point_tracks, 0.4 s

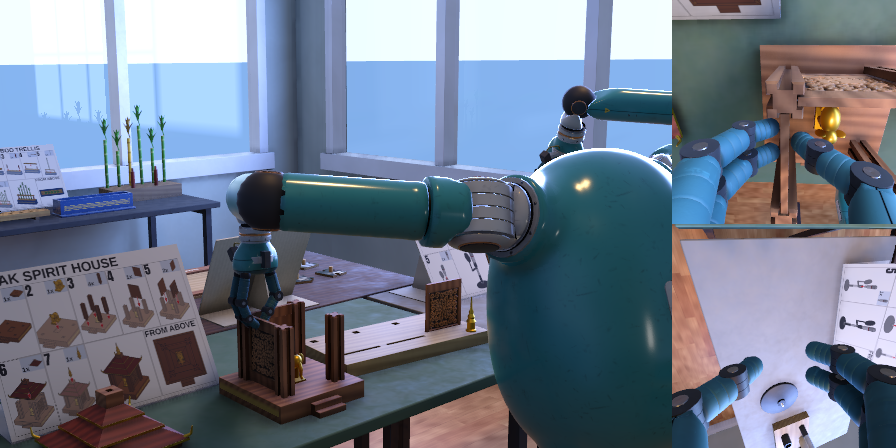R 509 -67 2032, -8 84 53, -62 -46 64, 35, tips 0 -26 146, 12 26 146, -12 25 146. L -148 178 1648, 1 99 11, 79 -8 61, 9, tips 0 14 146, 12 -12 146, -12 -11 147. Camera 638, -1 -98 -18
0: (566.2, 147.8, 1.968)
1: (564.0, 199.2, 2.014)
2: (545.6, 188.8, 2.049)
3: (0.000, -0.026, 0.146)
4: (0.012, 0.026, 0.146)
5: (-0.012, 0.025, 0.146)
10: (254.5, 254.6, 1.635)
11: (262.4, 316.8, 1.657)
12: (249.5, 319.0, 1.639)
13: (0.000, 0.014, 0.146)
14: (0.012, -0.012, 0.146)
15: (-0.012, -0.011, 0.147)

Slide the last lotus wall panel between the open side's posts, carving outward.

0: (566.3, 147.8, 1.968)
1: (564.1, 199.1, 2.014)
2: (545.7, 188.7, 2.049)
3: (0.000, -0.027, 0.146)
4: (0.012, 0.027, 0.146)
10: (254.4, 252.2, 1.634)
11: (264.3, 314.0, 1.659)
12: (247.1, 316.9, 1.636)
13: (0.000, 0.019, 0.146)
14: (0.012, -0.016, 0.146)
15: (-0.012, -0.017, 0.147)
